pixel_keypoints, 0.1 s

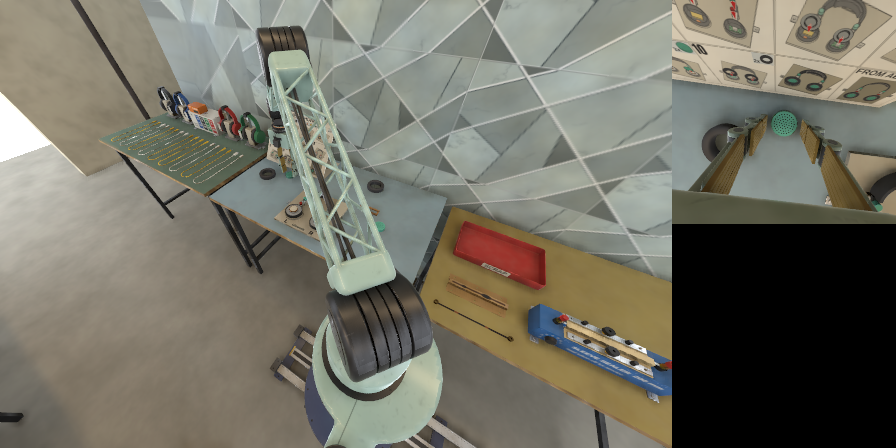R -264 -305 1268, 0 66 75, 86 39 -34, 67. Base. Camera 792, 0 -66 -75

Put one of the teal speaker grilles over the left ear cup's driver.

R449393506447417506459424506 B500500500
